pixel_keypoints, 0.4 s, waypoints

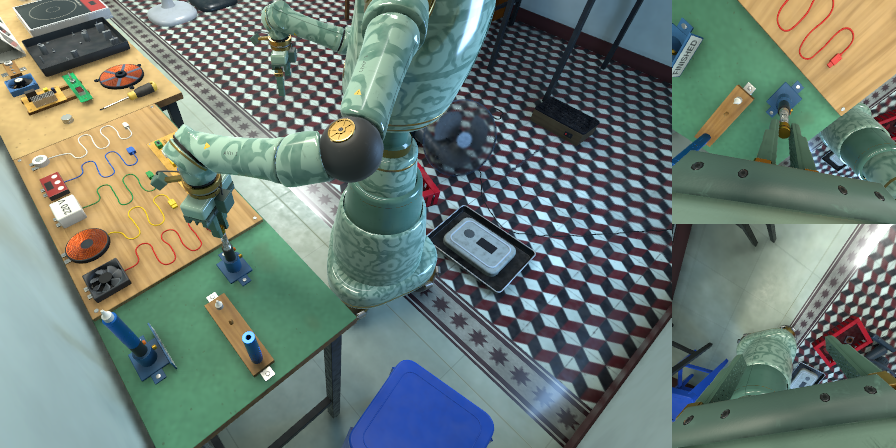R -169 -470 1343, 0 63 78, 8 -78 62, 110. L -244 8 853, 1 63 78, 31 -74 60, 15. Base. Camera 1625, 0 -63 -78

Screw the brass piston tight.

R444235500 L369445500389503490379507510 B500500500
